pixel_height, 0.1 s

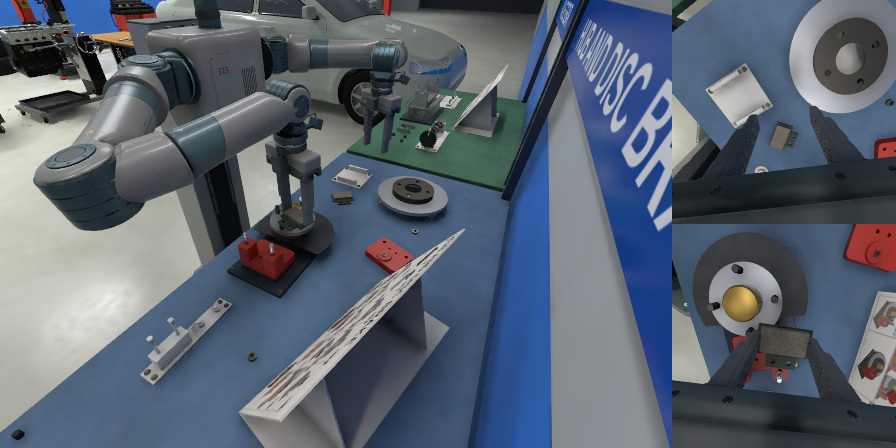R -84 441 600, 1 100 0, 73 -1 -69, 66. L 142 427 972, 0 100 0, 63 0 -78, 71. Base. Camera 607, 1 62 79, 100 -2 0

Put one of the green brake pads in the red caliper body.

R268217156500472502490 L375144181500500500500 B500500500
